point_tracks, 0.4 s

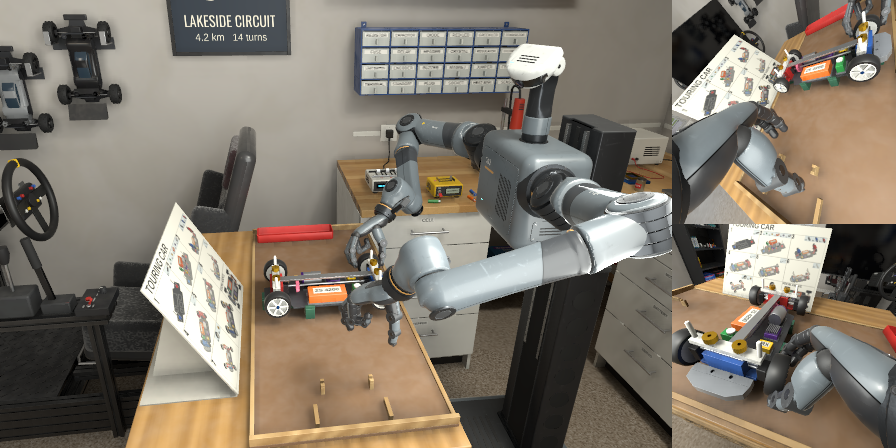R 90 105 1388, 6 99 -10, -99 5 -11, 55, tips 16 12 123, 27 84 125, 6 82 124, -14 43 56. L 71 207 977, -1 91 41, 80 25 -54, 73, tips 17 -2 123, 28 -91 125, 6 -92 124, -13 -40 66. Base. Camera 737, 1 -91 -41
0: (364.2, 218.0, 1.400)
1: (380.4, 259.9, 1.392)
2: (353.9, 261.6, 1.384)
3: (0.016, 0.012, 0.123)
4: (0.027, 0.084, 0.125)
5: (0.006, 0.082, 0.124)
6: (-0.014, 0.043, 0.056)
10: (373.9, 275.5, 0.928)
11: (392.0, 337.7, 0.951)
12: (351.8, 320.3, 1.002)
13: (0.017, -0.002, 0.123)
14: (0.028, -0.091, 0.125)
15: (0.006, -0.092, 0.124)
16: (-0.013, -0.040, 0.066)
base: (0.000, 0.000, 0.000)

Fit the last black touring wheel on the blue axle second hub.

0: (364.5, 218.7, 1.396)
1: (378.2, 261.0, 1.387)
2: (356.8, 262.3, 1.381)
3: (0.022, 0.056, 0.110)
4: (0.025, 0.062, 0.121)
5: (0.006, 0.060, 0.118)
6: (-0.013, 0.043, 0.056)
10: (373.8, 275.6, 0.928)
11: (392.0, 337.9, 0.951)
12: (351.7, 320.4, 1.002)
13: (0.017, -0.001, 0.123)
14: (0.028, -0.092, 0.125)
15: (0.006, -0.093, 0.124)
